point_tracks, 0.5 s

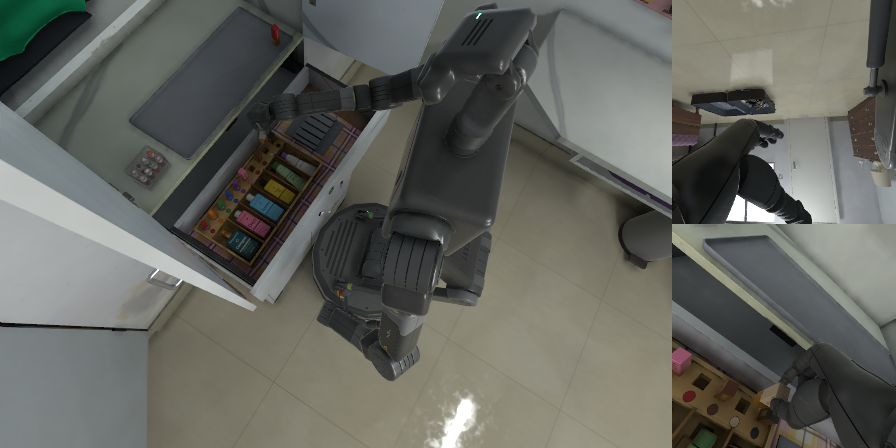R -257 -322 1256, -7 30 95, -86 -51 10, 7, tips 15 31 124, 15 61 125, 7 45 63, -10 43 56, -22 42 51. L 193 350 1164, 96 -1 -28, -19 -77 -61, 96, tips 15 12 123, 21 -106 124, 4 -106 125, -13 -107 122, -28 -104 102. Base. Camera 1815, 7 -29 -95
0: (255.2, 108.4, 1.141)
1: (263.4, 131.1, 1.254)
2: (256.7, 127.2, 1.257)
3: (0.015, 0.031, 0.124)
4: (0.015, 0.061, 0.125)
5: (0.007, 0.045, 0.063)
6: (-0.010, 0.043, 0.056)
7: (-0.022, 0.042, 0.051)
10: (358.7, 330.5, 1.197)
11: (393.9, 322.1, 1.129)
12: (397.1, 343.3, 1.200)
13: (0.015, 0.012, 0.123)
14: (0.021, -0.106, 0.124)
15: (0.004, -0.106, 0.125)
16: (-0.013, -0.107, 0.122)
17: (-0.028, -0.104, 0.102)
base: (0.000, 0.000, 0.000)

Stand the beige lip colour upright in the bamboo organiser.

0: (256.4, 118.4, 1.168)
1: (263.4, 139.2, 1.282)
2: (258.6, 136.4, 1.284)
3: (0.017, 0.047, 0.119)
4: (0.019, 0.045, 0.120)
7: (-0.021, 0.042, 0.050)
10: (358.6, 330.5, 1.198)
11: (393.9, 322.1, 1.129)
12: (397.0, 343.4, 1.200)
